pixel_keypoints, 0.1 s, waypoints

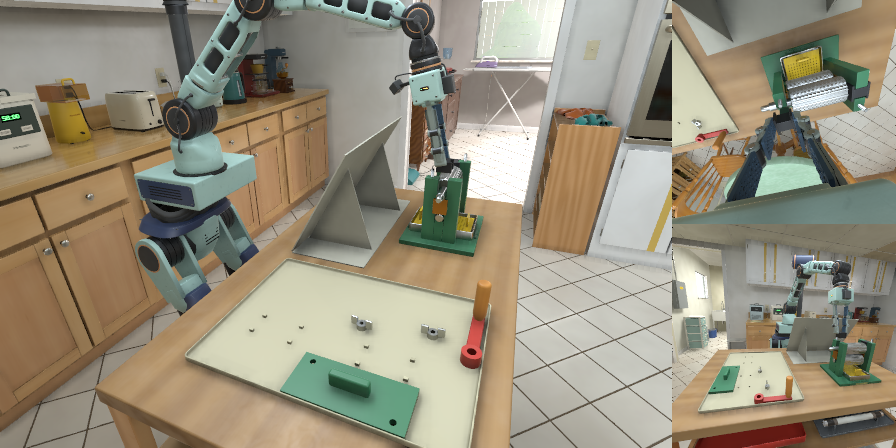R 241 -160 882, 26 91 33, 41 -41 82, 32. Base. Camera 487, -3 -90 -44

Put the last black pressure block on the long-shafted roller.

R594317501601399506605392497 B500500500
